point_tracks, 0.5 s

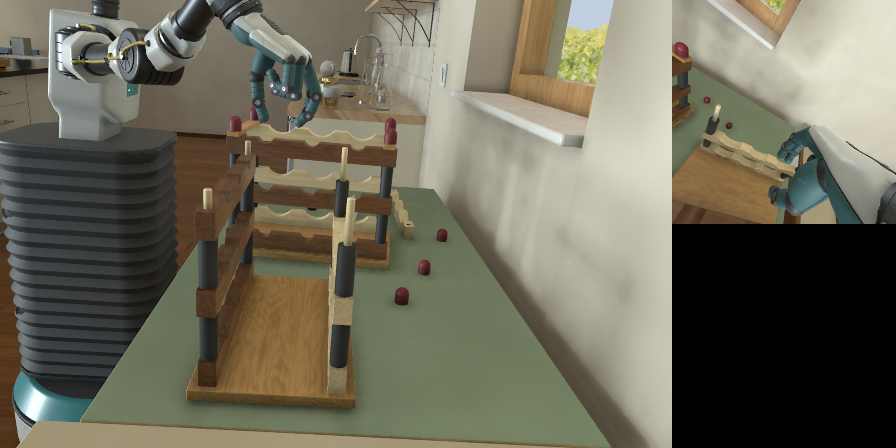R -77 -158 779, -7 94 33, 99 12 -12, 39, tips 15 20 124, 23 74 125, 7 74 125, -10 40 66, -21 39 59. Base. Camera 455, 7 -95 -32
0: (285.1, 25.8, 0.740)
1: (261.8, 112.0, 0.783)
2: (301.4, 115.8, 0.775)
3: (0.015, 0.020, 0.124)
4: (0.023, 0.074, 0.125)
5: (0.007, 0.074, 0.125)
6: (-0.010, 0.040, 0.066)
7: (-0.021, 0.039, 0.059)
base: (0.000, 0.000, 0.000)

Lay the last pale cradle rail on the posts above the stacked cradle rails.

0: (284.5, 25.6, 0.738)
1: (261.4, 112.0, 0.781)
2: (301.1, 115.8, 0.774)
base: (0.006, 0.017, 0.064)
